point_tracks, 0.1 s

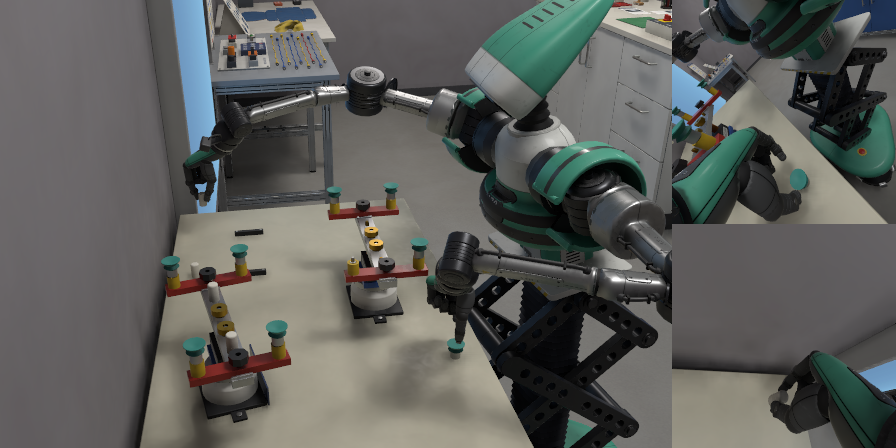R -320 -69 1695, 2 90 44, -91 -17 38, 3, tips 18 33 124, 15 60 125, 7 44 66, -10 41 59, -21 40 53. L 215 179 1253, 3 90 44, -7 44 -89, 29, tips 15 -16 124, 15 -77 125, 7 -43 74, -10 -40 66, -21 -39 59. Base. Camera 786, -3 -90 -44
0: (196.1, 146.9, 1.642)
1: (205.5, 195.1, 1.690)
2: (197.2, 193.6, 1.699)
3: (0.018, 0.033, 0.124)
4: (0.015, 0.060, 0.125)
5: (0.007, 0.044, 0.066)
6: (-0.010, 0.041, 0.059)
7: (-0.021, 0.040, 0.053)
10: (460.0, 265.4, 1.200)
11: (457.8, 332.5, 1.231)
12: (455.6, 316.6, 1.275)
13: (0.015, -0.016, 0.124)
14: (0.015, -0.077, 0.125)
15: (0.007, -0.043, 0.074)
16: (-0.010, -0.040, 0.066)
17: (-0.021, -0.039, 0.059)
base: (0.000, 0.000, 0.000)

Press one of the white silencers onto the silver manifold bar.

0: (211.2, 138.1, 1.605)
1: (220.1, 187.5, 1.654)
2: (212.8, 186.3, 1.661)
3: (0.020, 0.060, 0.113)
4: (0.020, 0.033, 0.113)
5: (0.007, 0.044, 0.063)
6: (-0.010, 0.042, 0.056)
7: (-0.021, 0.041, 0.051)
10: (460.1, 265.5, 1.200)
11: (457.9, 332.5, 1.231)
12: (455.6, 316.7, 1.275)
13: (0.016, -0.016, 0.124)
17: (-0.021, -0.040, 0.059)
